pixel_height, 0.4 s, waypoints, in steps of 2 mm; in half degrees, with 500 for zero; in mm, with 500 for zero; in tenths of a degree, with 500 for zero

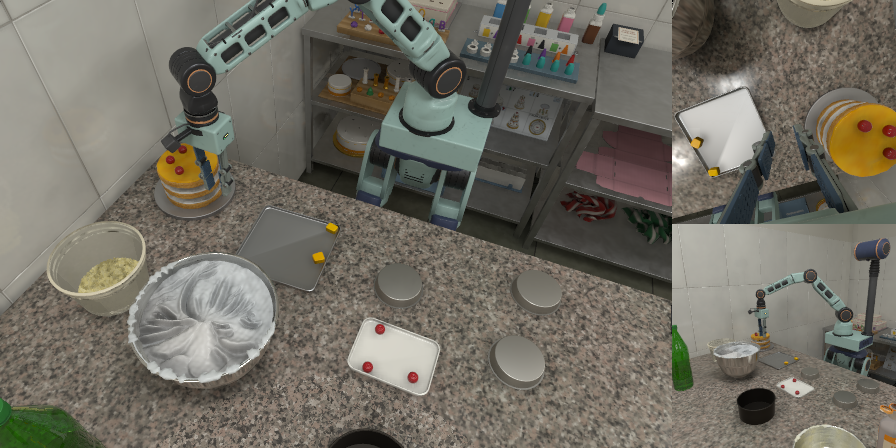R -240 754 757, 0 100 1, -91 0 42, 33. Base. Camera 1784, 3 76 65, 100 -3 0

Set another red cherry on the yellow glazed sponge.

R267222502499495500500 B500500500
